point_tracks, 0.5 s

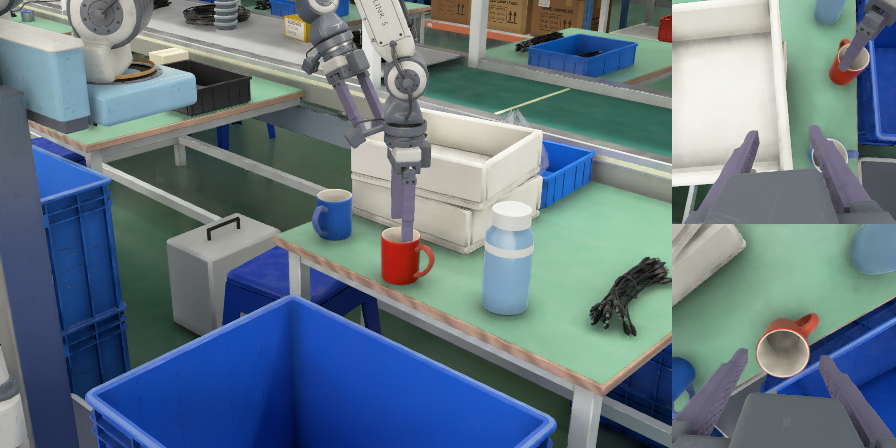R 107 -3 1402, 0 91 41, 12 41 -91, 80. L 65 -177 1563, 41 91 8, -59 33 -74, 56. Camera 668, -1 -91 -41
0: (402.7, 151.6, 1.353)
1: (395.0, 209.2, 1.448)
2: (406.7, 233.9, 1.357)
10: (344.0, 64.6, 1.553)
11: (359.1, 130.8, 1.535)
12: (382.3, 120.5, 1.591)

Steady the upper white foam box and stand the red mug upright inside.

0: (402.3, 157.3, 1.359)
1: (394.9, 214.8, 1.453)
2: (406.5, 239.3, 1.362)
10: (346.0, 71.5, 1.557)
11: (361.2, 137.6, 1.539)
12: (384.3, 126.9, 1.595)
